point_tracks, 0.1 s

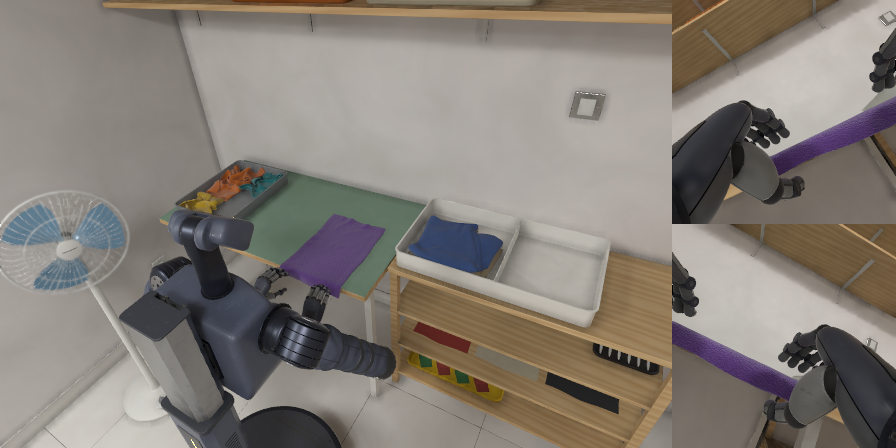R -66 262 1545, 31 -30 90, 9 -93 -35, 52, tips 15 14 124, 21 80 126, 4 80 125, -12 81 122, -28 83 109. L -197 221 1618, 72 -18 67, -9 93 35, 52, tips 15 -13 124, 21 -80 126, 4 -80 125, -13 -81 122, -27 -83 109. Base. Camera 1880, -9 -79 -60
0: (304.6, 311.2, 1.437)
1: (316.1, 303.6, 1.557)
2: (317.7, 286.4, 1.533)
3: (0.015, 0.014, 0.124)
4: (0.021, 0.080, 0.126)
5: (0.004, 0.080, 0.125)
6: (-0.012, 0.081, 0.122)
7: (-0.028, 0.083, 0.109)
10: (256.9, 290.1, 1.538)
11: (282.9, 289.4, 1.631)
12: (283.9, 272.7, 1.606)
13: (0.015, -0.013, 0.124)
14: (0.021, -0.080, 0.126)
15: (0.004, -0.080, 0.125)
16: (-0.013, -0.081, 0.122)
17: (-0.027, -0.083, 0.109)
base: (0.000, 0.000, 0.000)

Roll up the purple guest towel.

0: (305.3, 310.6, 1.438)
1: (316.8, 303.1, 1.559)
2: (318.4, 285.9, 1.534)
10: (256.4, 289.2, 1.541)
11: (282.3, 288.7, 1.635)
12: (283.3, 272.0, 1.610)
13: (0.015, -0.014, 0.124)
17: (-0.028, -0.083, 0.109)
